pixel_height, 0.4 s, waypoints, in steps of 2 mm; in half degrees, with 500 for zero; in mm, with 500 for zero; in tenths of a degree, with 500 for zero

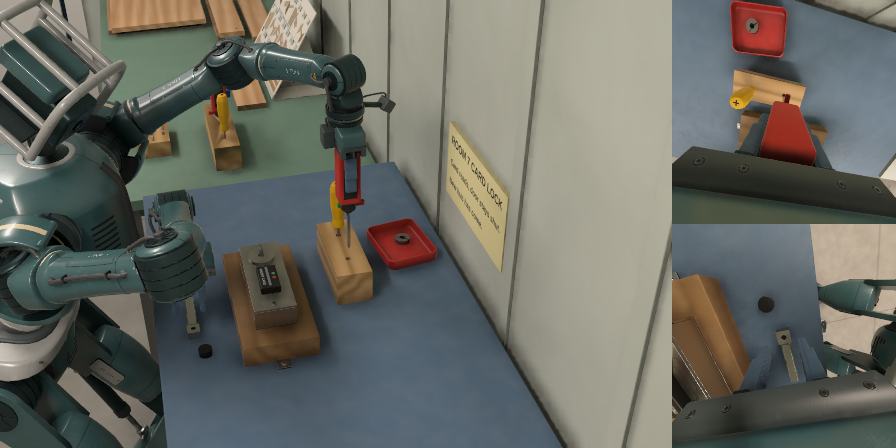R -296 1021 1273, 2 100 -4, -97 1 -23, 38. L 1 841 1416, 1 100 0, 23 -1 -97, 42. Base. Camera 1932, -1 55 83, 100 2 0

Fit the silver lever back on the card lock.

R192324432500500500500 L346191532500500500490 B500500500
